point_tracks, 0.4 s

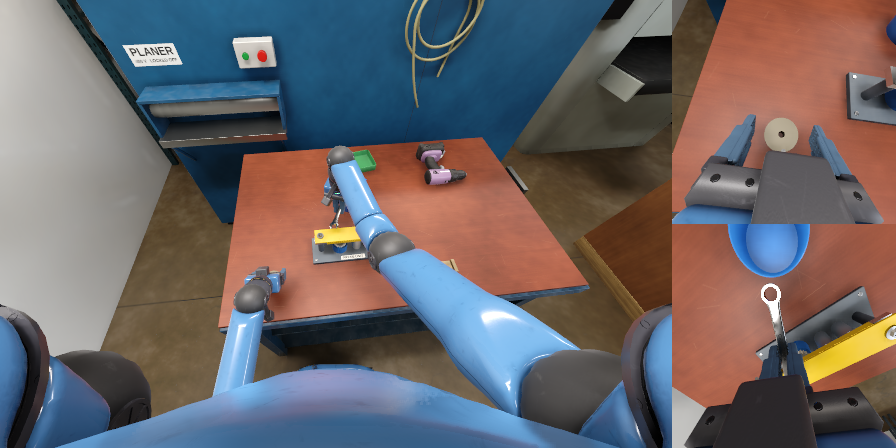R 13 -55 885, 0 58 82, 96 24 -17, 13. L -217 165 824, -5 -8 99, 100 -6 5, 78. Base. Head 0 55. Camera 845, 0 -57 -82
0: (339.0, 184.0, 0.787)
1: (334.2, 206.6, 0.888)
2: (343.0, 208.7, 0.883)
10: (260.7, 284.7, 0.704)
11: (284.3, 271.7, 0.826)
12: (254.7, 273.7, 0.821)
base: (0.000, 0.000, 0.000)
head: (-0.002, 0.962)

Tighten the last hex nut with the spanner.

0: (329.6, 188.5, 0.799)
1: (327.8, 210.3, 0.900)
2: (332.7, 212.4, 0.894)
10: (260.9, 284.7, 0.704)
11: (284.5, 271.7, 0.826)
12: (254.9, 273.7, 0.821)
base: (0.000, 0.000, -0.001)
